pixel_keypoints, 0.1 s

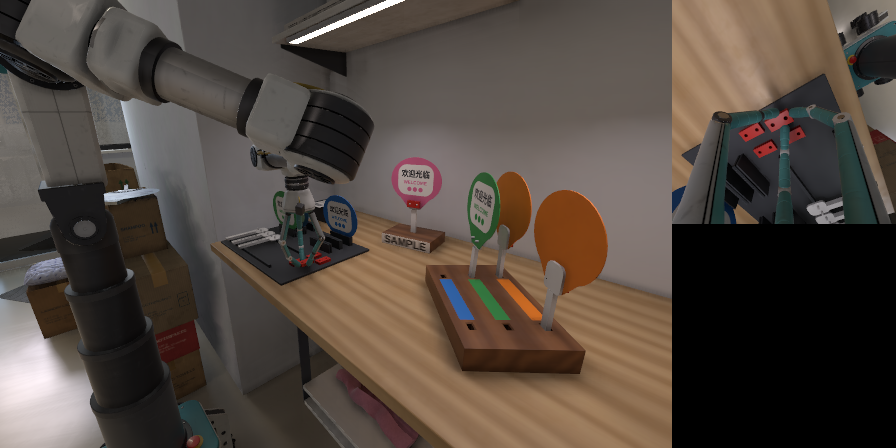R -90 102 847, 4 95 31, -94 -7 34, 19, tips 0 -15 199, 13 8 199, -15 10 199. Base. Camera 1209, -4 -95 -31

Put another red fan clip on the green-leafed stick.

R462484496470548499462547493t500511497i489493496m514488495 B500500500
